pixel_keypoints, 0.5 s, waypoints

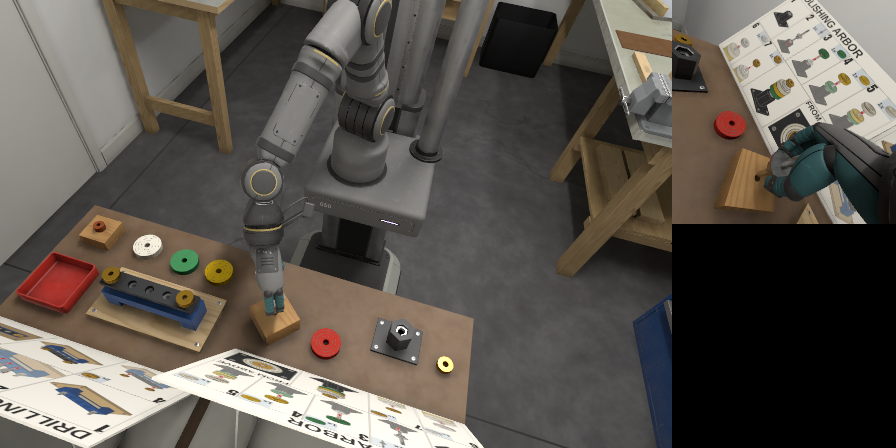R -109 131 725, -9 64 77, 12 77 -63, 20, tips 13 22 104, 20 56 105, 5 54 105. Base. Camera 740, 9 -64 -77

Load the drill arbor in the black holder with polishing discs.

R493567461486616459490635473t501510497i499494499m500496499
